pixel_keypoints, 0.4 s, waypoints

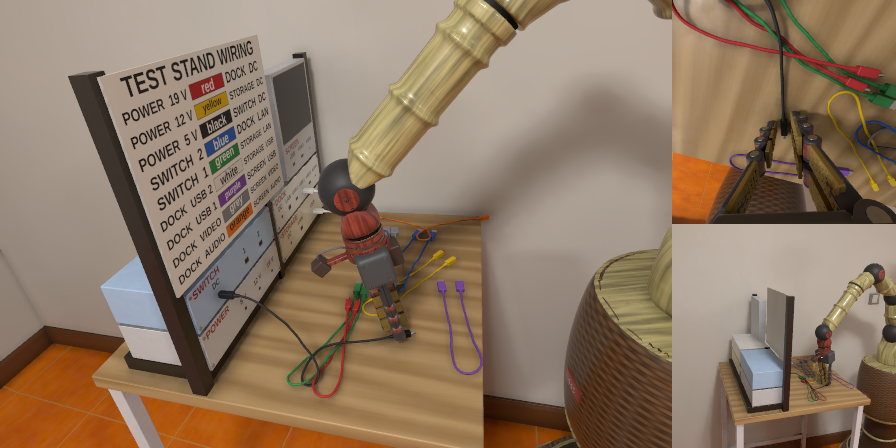R 103 174 735, 32 82 48, -15 -46 88, 20. Base. Camera 549, -10 -87 -48

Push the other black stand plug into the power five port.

R539575505 B500500500
